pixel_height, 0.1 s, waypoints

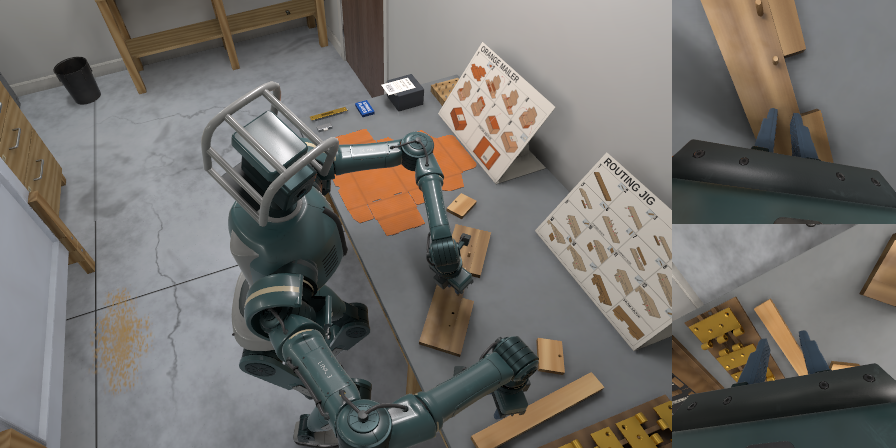R 247 1026 364, 0 100 -1, -14 1 99, 41. L 229 1130 718, 23 96 15, 62 -3 -79, 19. Base. Camera 1176, -6 76 65, 100 8 0

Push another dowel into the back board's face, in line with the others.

R495402149500500500500 L453286044501500502501 B500500500
